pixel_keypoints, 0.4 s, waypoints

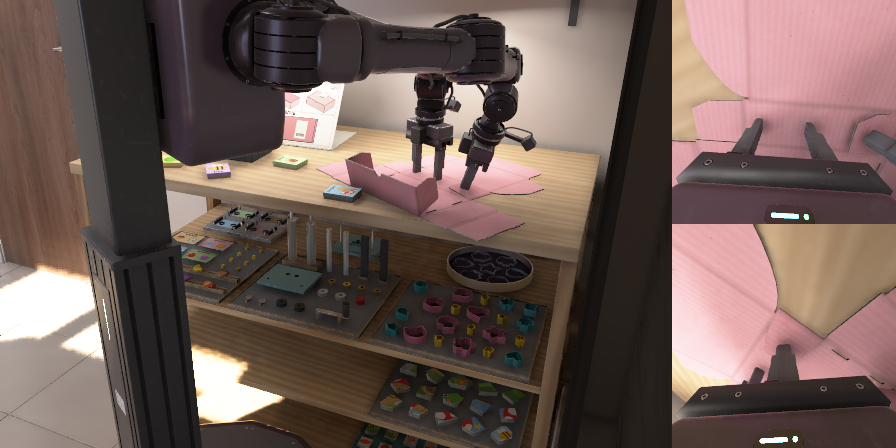R 290 -91 1408, -21 75 63, -26 58 -77, 0. L 217 -126 1505, 1 91 41, 59 32 -74, 60. Base. Camera 506, 0 -92 -40

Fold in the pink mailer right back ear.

R647374502629437502628444502 L584331504587408513576402494 B500500500
